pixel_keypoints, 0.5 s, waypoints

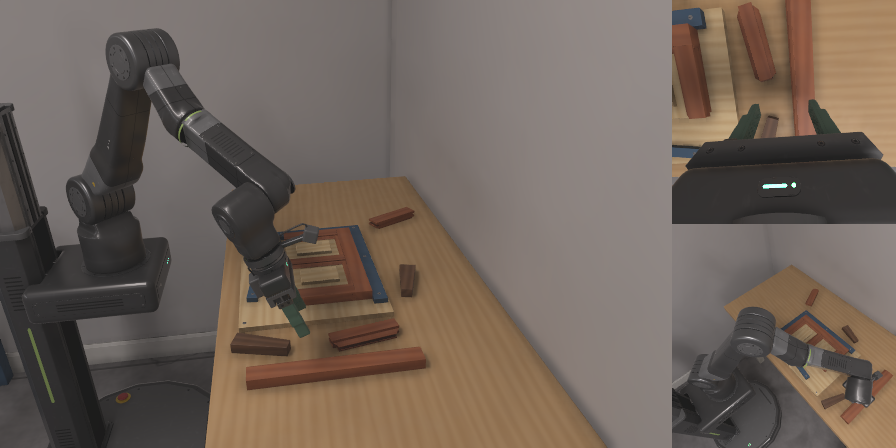R -64 165 961, 39 81 44, 14 42 -90, 69. Base. Camera 655, -3 -90 -43

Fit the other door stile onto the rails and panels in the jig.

R440611486469664486473712485 B500500500
